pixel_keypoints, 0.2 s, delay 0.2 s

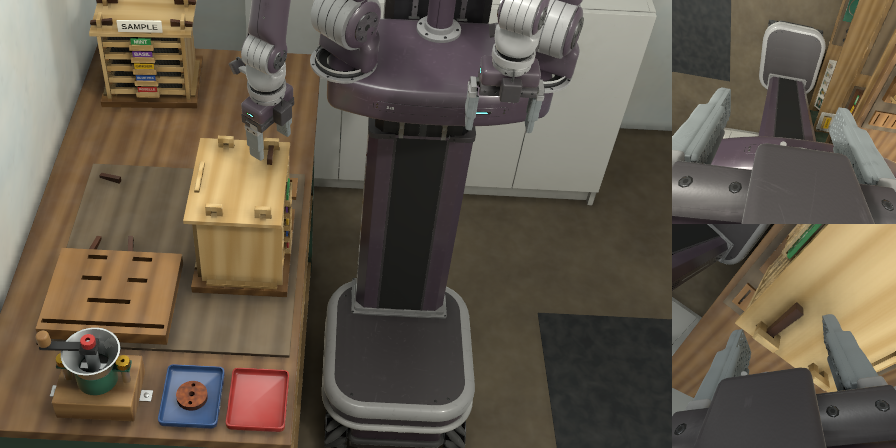R -126 -161 1794, -1 61 79, -61 62 -49, 69. L 285 -179 1628, -3 69 72, -100 -5 0, 94. Base. Camera 1457, 3 -69 -72

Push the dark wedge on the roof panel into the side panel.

R433306502437345506431397501 L673263500 B500500500
